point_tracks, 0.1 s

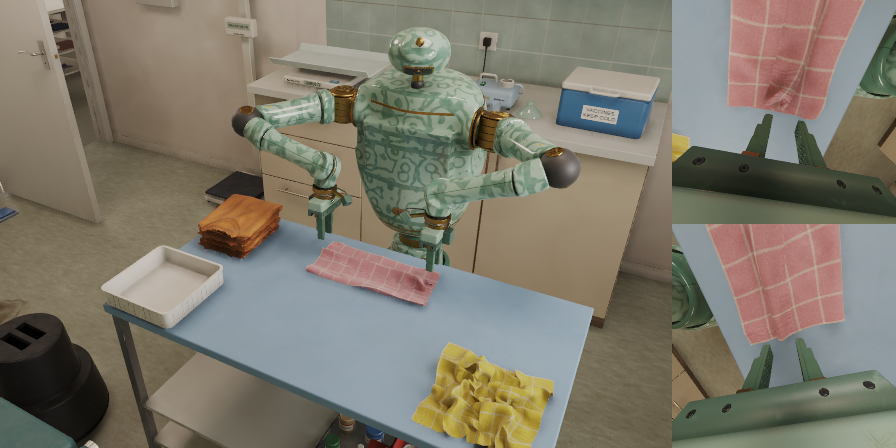R -32 24 1730, 0 88 48, -49 41 -77, 33. L 261 106 1585, -1 87 49, 48 -42 77, 33. Base. Camera 1001, -2 -85 -52
0: (323.9, 194.3, 1.673)
1: (328.6, 227.3, 1.751)
2: (319.4, 234.9, 1.710)
10: (435.8, 223.5, 1.527)
11: (435.2, 257.8, 1.605)
12: (428.3, 267.1, 1.565)
base: (0.000, 0.000, 0.000)

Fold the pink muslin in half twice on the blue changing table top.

0: (324.1, 194.2, 1.675)
1: (328.7, 227.1, 1.753)
2: (319.9, 234.8, 1.711)
10: (436.1, 223.6, 1.528)
11: (435.7, 257.9, 1.606)
12: (428.3, 267.0, 1.566)
